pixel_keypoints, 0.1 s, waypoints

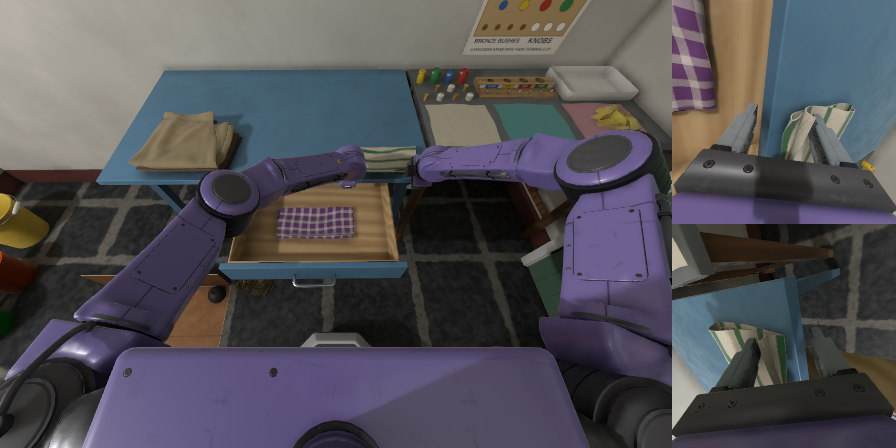R 260 -167 840, 0 -6 100, 1 100 6, 67. L 36 -167 840, 0 -6 100, 1 -100 -6, 67. Base. Head 0 60. Camera 1438, 0 -50 -87

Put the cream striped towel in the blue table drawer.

R586424498574413496574446499 L511424499510413497509447500 B499500500
